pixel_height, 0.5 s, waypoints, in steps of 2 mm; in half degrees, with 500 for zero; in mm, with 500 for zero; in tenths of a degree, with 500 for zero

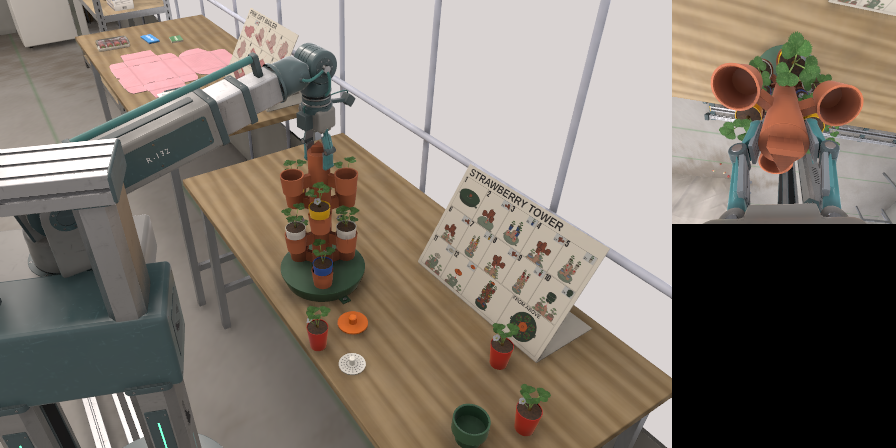R -51 668 1169, 0 100 0, 69 0 -73, 51. Base. Camera 1729, -1 59 81, 100 2 0

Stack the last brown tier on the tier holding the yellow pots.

R318158530500499500527 B500500500
